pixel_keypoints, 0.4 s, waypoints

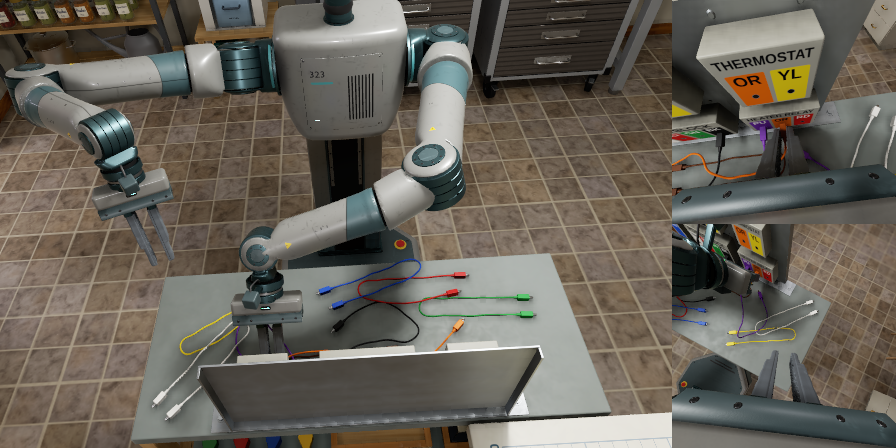R -344 61 986, 16 82 54, -92 32 -20, 22. L -119 294 983, 6 96 26, -100 6 1, 11. Base. Camera 1002, -5 -64 -77

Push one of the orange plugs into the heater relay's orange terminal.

R302466500336539500315548500 L433637501434721501444720501
